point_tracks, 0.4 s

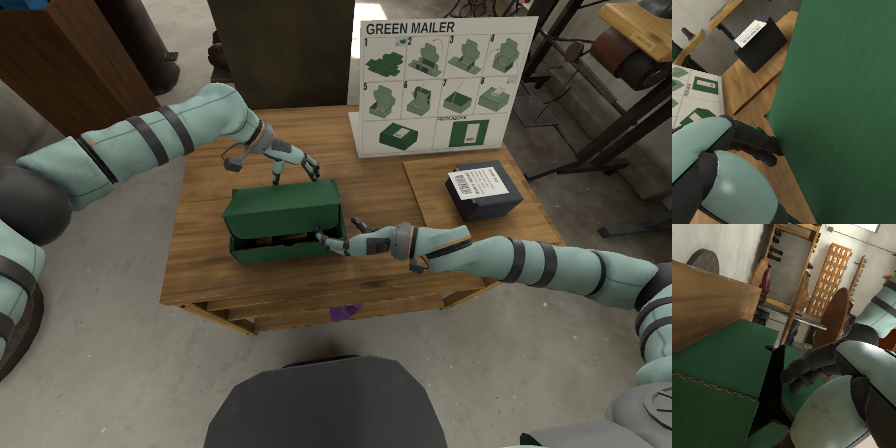R 5 8 506, -56 -43 71, -83 32 -46, 70, tips 13 -2 105, 18 81 105, 4 81 106. L -93 -96 587, 0 57 82, -98 15 -10, 78, tips 12 6 105, 18 -85 105, 3 -85 105. Base. Head -8 46. Camera 535, 4 -48 -87
0: (378.8, 259.0, 0.420)
1: (355.7, 219.6, 0.527)
2: (317.8, 234.6, 0.485)
3: (0.013, -0.002, 0.105)
4: (0.018, 0.081, 0.105)
5: (0.004, 0.081, 0.106)
10: (285.9, 136.6, 0.488)
11: (272.5, 184.0, 0.582)
12: (315.4, 178.4, 0.592)
13: (0.012, 0.006, 0.105)
14: (0.018, -0.085, 0.105)
15: (0.003, -0.085, 0.105)
base: (0.000, 0.000, 0.000)
head: (-0.139, 0.802)

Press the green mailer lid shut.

0: (378.7, 257.7, 0.420)
1: (355.4, 219.7, 0.527)
2: (318.5, 233.8, 0.487)
5: (0.004, 0.076, 0.106)
10: (290.0, 135.9, 0.485)
11: (272.2, 182.8, 0.575)
12: (315.6, 178.3, 0.592)
14: (0.020, -0.084, 0.106)
head: (-0.136, 0.801)
